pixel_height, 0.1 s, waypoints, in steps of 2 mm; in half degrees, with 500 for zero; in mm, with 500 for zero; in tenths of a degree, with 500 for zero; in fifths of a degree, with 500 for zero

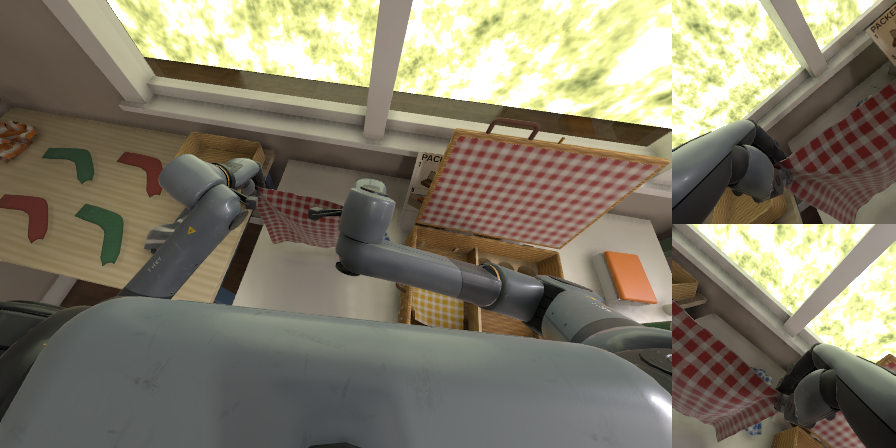R 61 519 300, 4 100 4, 21 -5 98, 0, tips 17 44 122, 24 54 125, 6 47 121, -14 42 56. L -198 518 353, -2 100 5, -21 5 -98, 0, tips 18 -48 120, 24 -56 125, 6 -48 121, -14 -43 56. Base. Head 6 63. Camera 1601, 0 89 46, 100 0 0

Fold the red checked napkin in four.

R361212538501500501500t504528485i498480491m500490494r500500501 L255193538500499499500t503476487i498520491m500510495r500500501 B500500500 E496499
